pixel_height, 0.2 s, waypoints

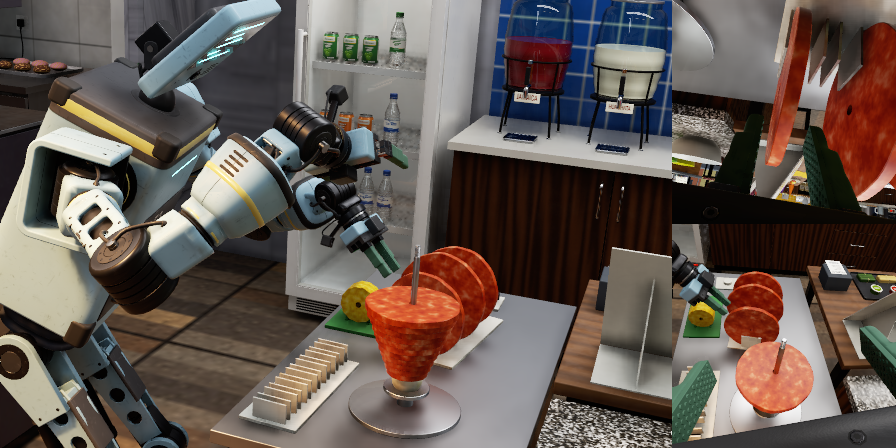R 73 355 1425, 50 43 75, 86 -36 -36, 110. L 154 681 1842, 61 71 -35, 51 -1 86, 32. Base. Camera 869, 2 30 95, 100 -5 0

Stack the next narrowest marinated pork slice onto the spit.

R368169513 L394274175500500500500
